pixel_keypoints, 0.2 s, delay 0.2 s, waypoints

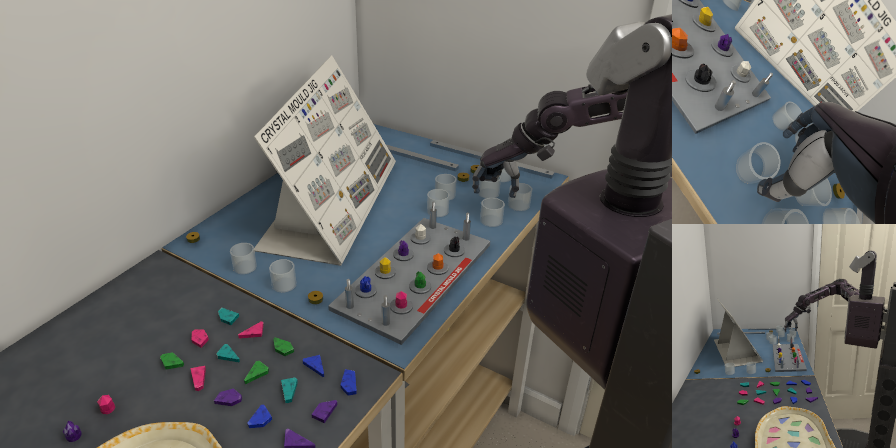R 324 -68 1275, 6 82 56, -94 -13 31, 39, tips 13 4 104, 13 74 105, 5 37 62, -8 33 55, -18 33 50. Base. Camera 759, -6 -82 -57

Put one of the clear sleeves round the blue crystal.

R660373502671454501639448502t500500500i500500500m500500500r500500500l500500499 B500500500
